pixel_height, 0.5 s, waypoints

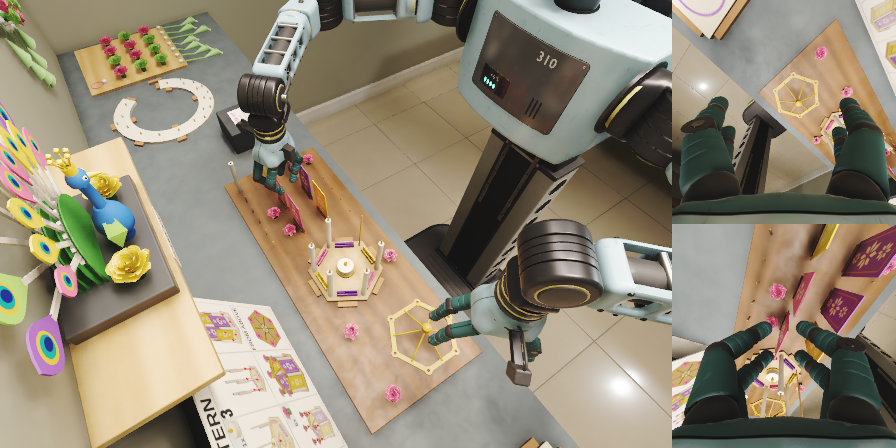R -125 625 538, 1 100 0, 58 0 81, 24, tips 18 -20 131, 19 21 132, -19 20 131, -19 -20 131. L 211 539 167, -1 100 0, -98 -1 18, 112, tips 19 66 131, 19 -66 131, -19 -66 131, -19 66 131. Base. Camera 789, 0 83 56, 100 0 0

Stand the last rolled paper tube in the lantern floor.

R236162139500500501500t500500500i500500500m500500500r500501500 L480334250
